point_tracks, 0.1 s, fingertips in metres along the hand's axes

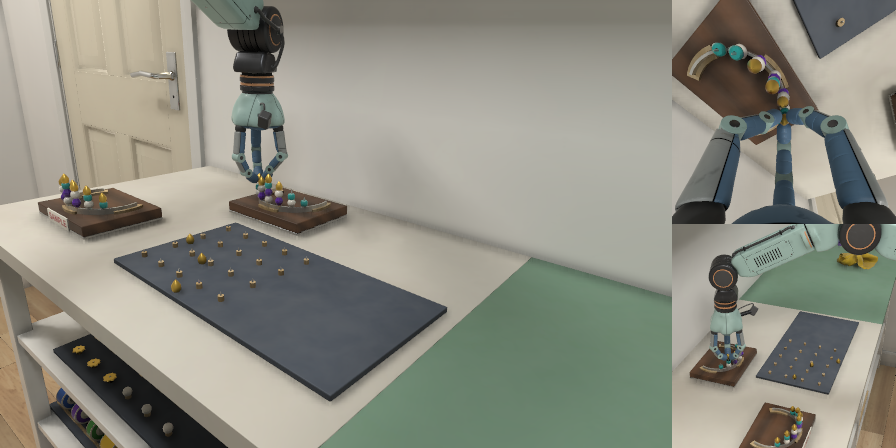R -143 -92 881, -3 93 36, -97 -12 22, 7, tips 0 -11 146, 11 6 146, -10 6 146. Base. Camera 303, 4 -94 -35
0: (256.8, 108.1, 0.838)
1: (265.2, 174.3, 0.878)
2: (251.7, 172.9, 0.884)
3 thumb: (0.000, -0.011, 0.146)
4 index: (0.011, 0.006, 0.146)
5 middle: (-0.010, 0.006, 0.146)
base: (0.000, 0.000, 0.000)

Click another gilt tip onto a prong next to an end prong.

0: (257.0, 112.6, 0.841)
1: (264.4, 178.3, 0.881)
2: (252.5, 177.1, 0.887)
3 thumb: (0.000, 0.007, 0.135)
4 index: (-0.010, -0.006, 0.131)
5 middle: (0.012, -0.007, 0.130)
